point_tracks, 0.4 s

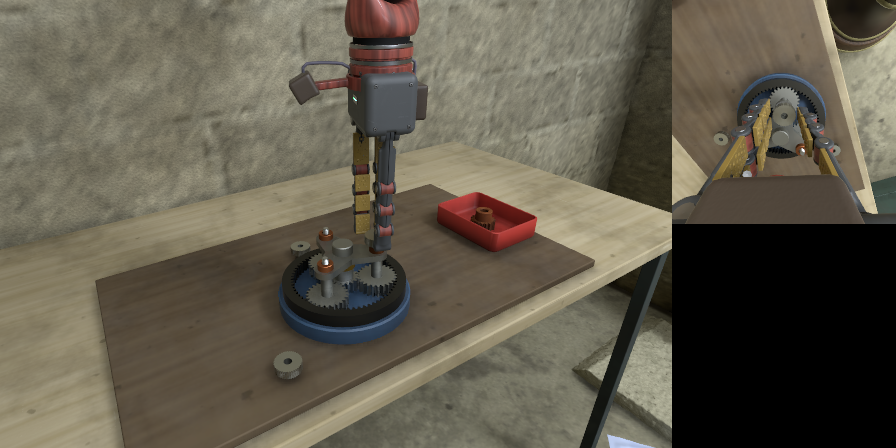R 49 1 525, 2 89 46, 18 45 -87, 35. Base. Camera 367, -3 -89 -46
0: (378.3, 125.3, 0.470)
1: (370.3, 214.2, 0.549)
2: (382.3, 234.9, 0.501)
base: (0.000, 0.000, 0.000)

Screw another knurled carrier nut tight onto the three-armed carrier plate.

0: (378.3, 122.1, 0.468)
1: (369.5, 210.5, 0.550)
2: (383.5, 233.8, 0.496)
